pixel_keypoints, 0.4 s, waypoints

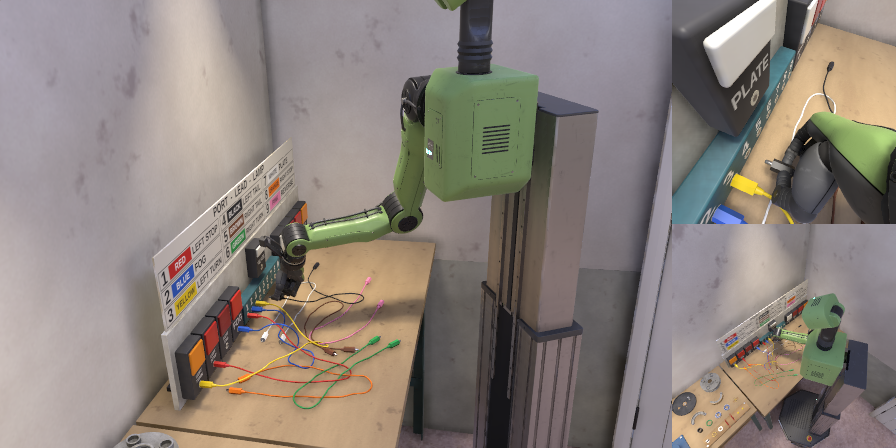R -161 215 1672, -35 93 9, 22 -2 98, 1, tips 18 35 106, 19 56 108, 7 45 62, -11 44 56. Base. Camera 877, -4 -92 -39

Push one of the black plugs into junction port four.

R454554501439615504440614499t501512494i501490494m500500499r500500500 B500500500
